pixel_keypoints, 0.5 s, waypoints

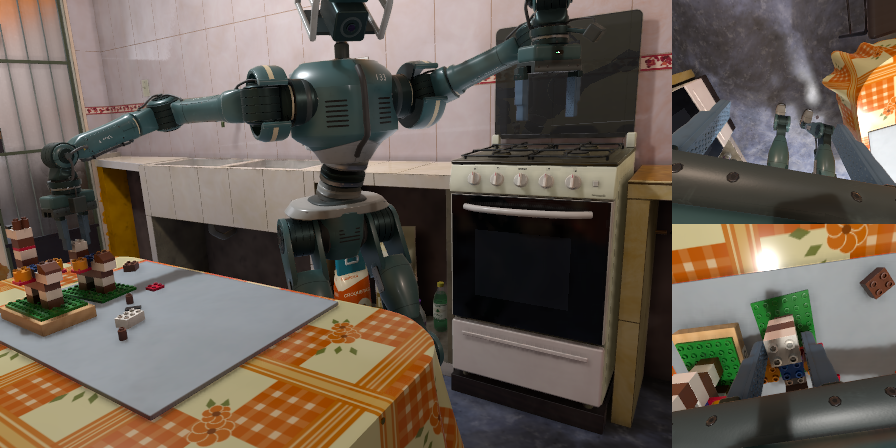R -626 44 1199, 7 97 24, 49 -24 84, 38. L 403 -213 948, 6 97 23, -93 14 -35, 110. Base. Camera 411, -6 -97 -23

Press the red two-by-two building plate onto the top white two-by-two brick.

R251426484247506481273495488 L711234500
